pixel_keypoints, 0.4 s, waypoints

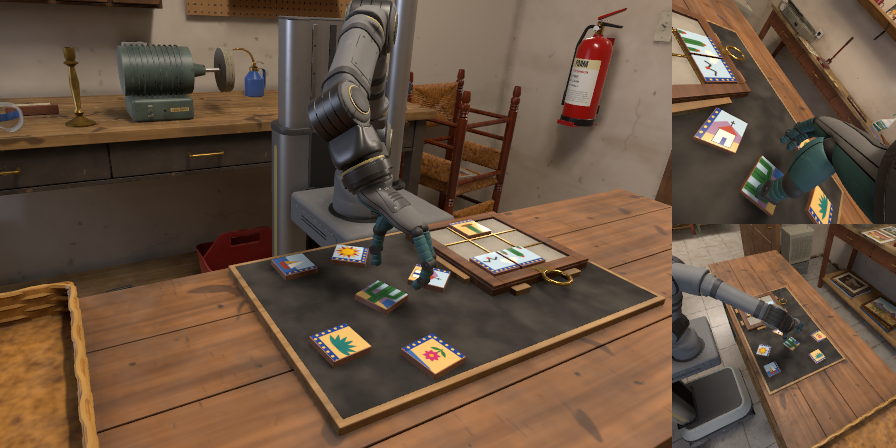R 83 58 645, -4 91 42, 72 32 -61, 60, tips 13 3 105, 18 76 105, 3 75 105. Base. Camera 372, 5 -91 -41

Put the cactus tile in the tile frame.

R553454495520564493571600491t500500500i500500500m500500500 B500500500
